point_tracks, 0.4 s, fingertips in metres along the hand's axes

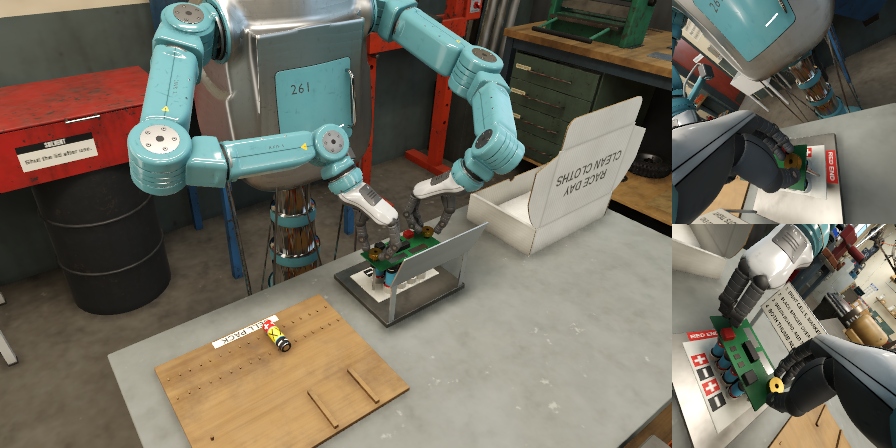R 76 47 965, -1 84 55, 85 29 -43, 23, tips 15 27 125, 24 65 125, 6 65 125. L 190 4 1028, 0 83 56, 95 18 -27, 22, tips 15 -28 124, 24 -66 125, 6 -65 126. Base. Camera 1557, 0 -83 -55
0: (378.1, 193.5, 0.899)
1: (364.9, 244.1, 0.974)
2: (384.7, 251.1, 0.955)
3 thumb: (0.015, 0.027, 0.125)
4 index: (0.024, 0.065, 0.125)
5 middle: (0.006, 0.065, 0.125)
10: (434.1, 173.3, 0.961)
11: (437.9, 227.0, 1.022)
12: (417.6, 223.2, 1.034)
13 thumb: (0.015, -0.028, 0.124)
14 index: (0.024, -0.066, 0.125)
15 middle: (0.006, -0.065, 0.126)
base: (0.000, 0.000, 0.000)

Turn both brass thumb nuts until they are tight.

0: (378.3, 192.8, 0.897)
1: (362.9, 248.3, 0.959)
2: (386.3, 245.7, 0.967)
3 thumb: (0.015, 0.026, 0.125)
4 index: (0.024, 0.067, 0.125)
5 middle: (0.006, 0.067, 0.125)
10: (434.6, 172.4, 0.962)
11: (437.2, 221.9, 1.036)
12: (418.5, 226.7, 1.021)
13 thumb: (0.015, -0.026, 0.124)
15 middle: (0.006, -0.067, 0.125)
